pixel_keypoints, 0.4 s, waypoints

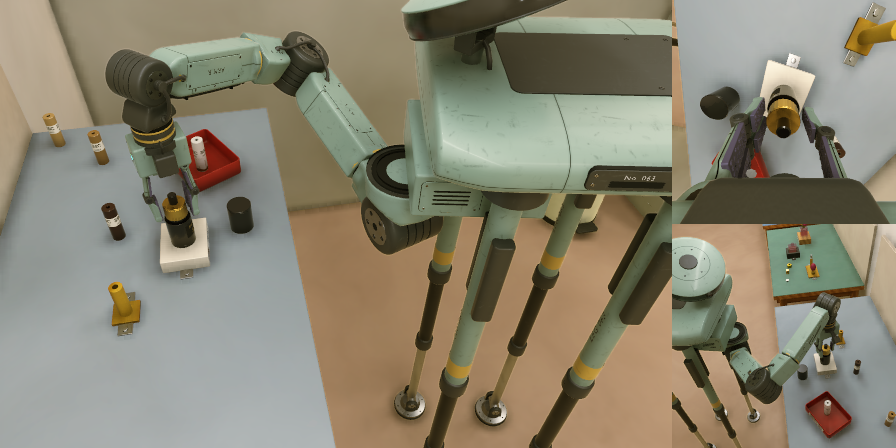R -280 -32 964, 0 72 70, -88 33 -34, 48. Base. Camera 767, 0 -71 -70

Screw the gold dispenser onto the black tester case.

R323389500345452513331492488 B500500500
